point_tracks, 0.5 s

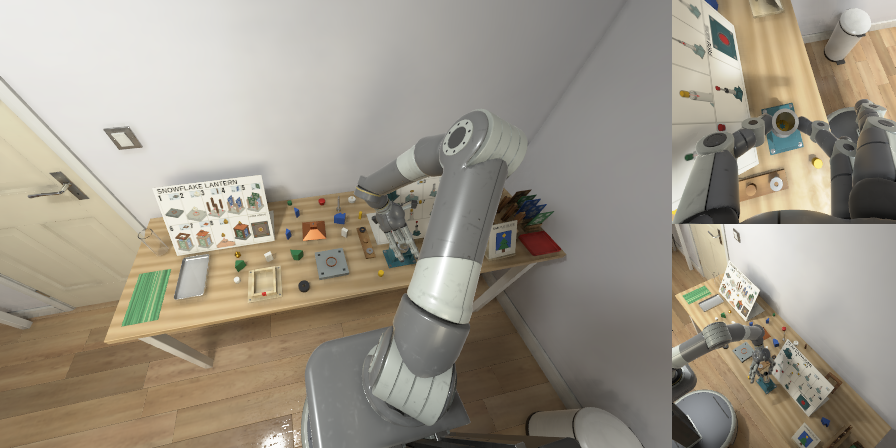R 269 42 947, 58 55 59, -8 77 -64, 27, tips 0 -25 175, 30 100 174, 0 25 178, -30 94 177. Camera 1697, 0 -64 -77
0: (390.8, 216.1, 0.875)
1: (404.2, 229.1, 0.962)
2: (405.4, 238.9, 0.931)
3: (0.000, -0.025, 0.175)
4: (0.030, 0.100, 0.174)
5: (0.000, 0.025, 0.178)
6: (-0.030, 0.094, 0.177)

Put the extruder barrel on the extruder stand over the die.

0: (391.7, 210.3, 0.892)
1: (406.0, 230.2, 0.957)
2: (403.7, 236.2, 0.938)
3: (0.000, -0.012, 0.170)
4: (0.030, 0.100, 0.175)
5: (0.000, 0.003, 0.170)
